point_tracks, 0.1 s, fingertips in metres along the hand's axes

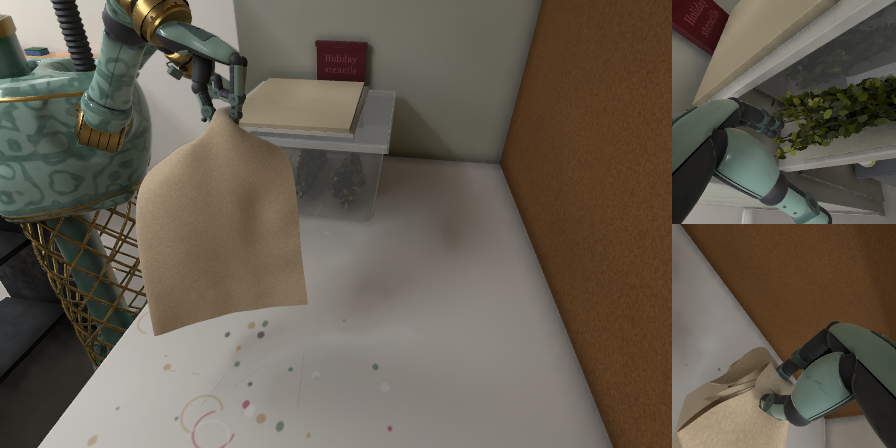R -130 -124 481, 9 94 32, 96 1 -28, 5, tips 12 23 104, 15 44 106, 5 38 53. L -273 -268 980, -1 82 57, -92 21 -32, 81, tips 13 10 103, 18 -89 104, 3 -89 105. Camera 482, 1 -83 -57
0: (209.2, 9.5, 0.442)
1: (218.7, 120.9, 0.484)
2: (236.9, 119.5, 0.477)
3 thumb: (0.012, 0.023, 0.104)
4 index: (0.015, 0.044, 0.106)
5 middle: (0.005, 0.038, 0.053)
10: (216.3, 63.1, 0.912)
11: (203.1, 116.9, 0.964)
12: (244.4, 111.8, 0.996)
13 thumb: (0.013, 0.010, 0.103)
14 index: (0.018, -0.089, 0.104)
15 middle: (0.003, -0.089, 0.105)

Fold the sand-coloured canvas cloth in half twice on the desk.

0: (219.3, 1.5, 0.466)
1: (228.5, 107.3, 0.517)
2: (242.7, 106.9, 0.512)
3 thumb: (0.014, 0.032, 0.102)
4 index: (0.016, 0.034, 0.102)
10: (216.3, 63.1, 0.912)
11: (203.1, 117.0, 0.964)
12: (244.5, 111.9, 0.996)
